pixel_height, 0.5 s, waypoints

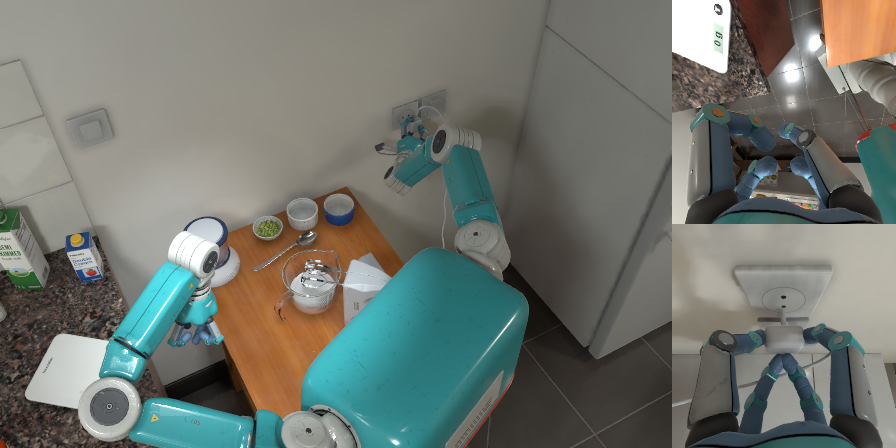R 195 1381 1563, 32 -1 95, 67 -71 -23, 22, tips 0 -32 122, 33 0 122, 0 3 119, -5 0 120. L -310 1180 742, -14 97 -20, 54 25 81, 6, tips 0 0 123, 19 0 91, 0 -19 91, -19 0 91. Base. Camera 1561, -2 75 66, 100 3 0

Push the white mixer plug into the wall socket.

R418128180500500500485t500529485i457501474m500470468r533500466 L194338381500500500499t500500500i500500500m500500500r500500500 B500500500
